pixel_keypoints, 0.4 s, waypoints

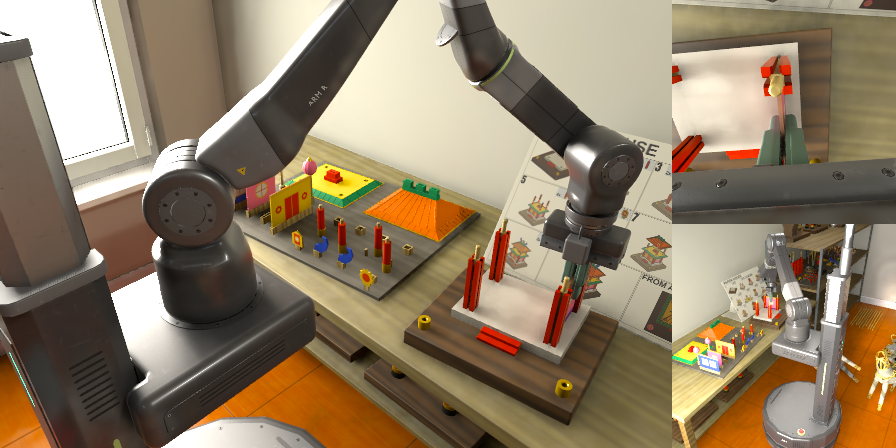R 375 103 837, 4 85 52, 78 30 -55, 3. Base. Camera 651, -2 -86 -52

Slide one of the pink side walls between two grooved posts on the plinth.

R749500500722589504744601495 B500500500
